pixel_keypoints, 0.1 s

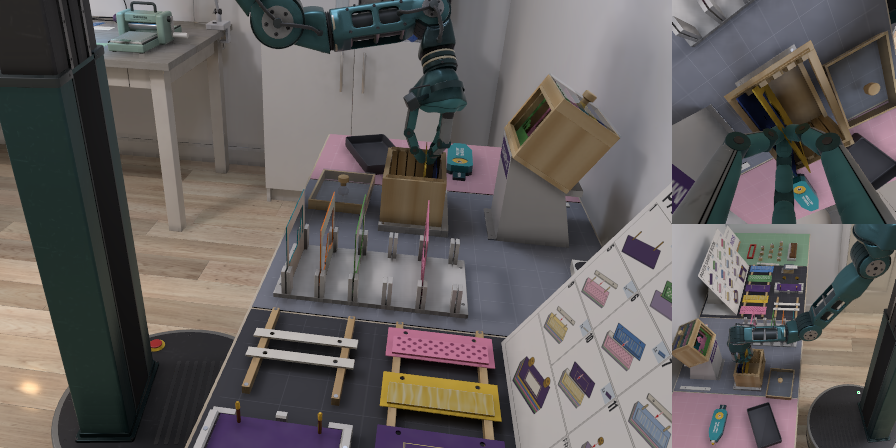R 170 -126 1090, -8 87 49, -36 -49 80, 0, tips 0 -7 152, 8 5 153, -6 3 152. Base. Camera 535, 3 -87 -49

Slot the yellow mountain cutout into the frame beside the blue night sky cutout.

R601302500594402498588393502t500515491i505503500m516491489 B500500500
